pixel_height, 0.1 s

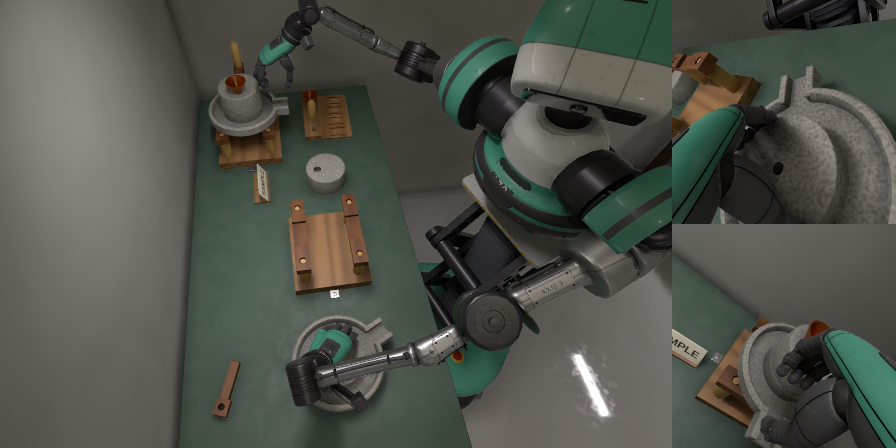R -167 720 956, 0 100 0, -98 0 -17, 44, tips 15 18 124, 21 76 126, 4 76 125, -12 76 122, -27 79 110. L 4 924 254, 0 100 2, -47 2 -88, 96, tips 17 19 120, 22 -112 121, 4 -111 124, -12 -106 122, -28 -102 104. Base. Camera 976, 0 83 56, 100 0 0

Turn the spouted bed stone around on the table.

R276084257500500500501t500499500i500500500r500500500l500500500 L339360049498505500500t488468504i499534507m506524502r501509502l500500500 B500500500
